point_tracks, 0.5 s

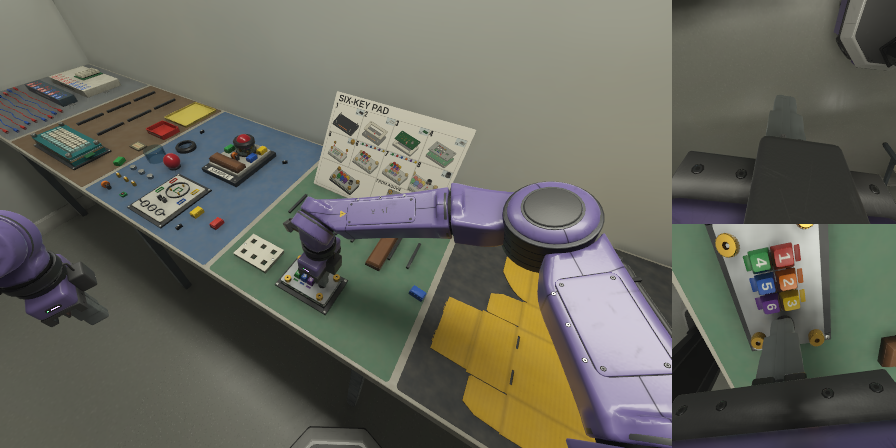R -34 132 667, 0 66 75, 52 -64 56, 0. L -434 164 506, 0 66 75, 63 58 -52, 0. Base. Camera 639, 0 -66 -75
0: (318.5, 248.6, 0.577)
1: (318.4, 281.5, 0.662)
2: (323.0, 275.2, 0.673)
10: (42.6, 280.0, 0.416)
11: (96.0, 317.8, 0.501)
12: (93.9, 309.5, 0.511)
base: (0.000, 0.000, 0.000)

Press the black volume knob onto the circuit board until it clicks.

0: (319.0, 250.0, 0.581)
1: (318.9, 282.7, 0.665)
2: (323.5, 276.4, 0.677)
10: (44.0, 279.4, 0.418)
11: (98.7, 326.3, 0.492)
12: (92.7, 301.5, 0.523)
